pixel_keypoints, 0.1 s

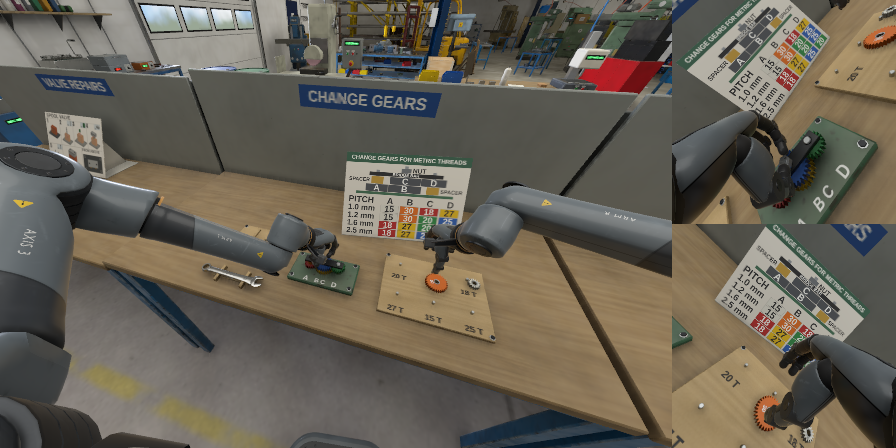R 259 87 595, 0 74 67, 12 -67 73, 60, tips 17 8 124, 27 85 124, 6 84 125, -13 40 66. L -35 106 686, -1 73 68, -56 56 -61, 4, tips 17 -30 107, 25 -58 109, 6 -44 71, -13 -41 63. Base. Head 7 42. Camera 602, 0 -74 -67

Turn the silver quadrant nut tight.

R611497502599567496593529506t500500500i500500500m500500500r500500500 L486508505486551511491548497t502492497i500506497m500500499r500500500 B500500500 E501500
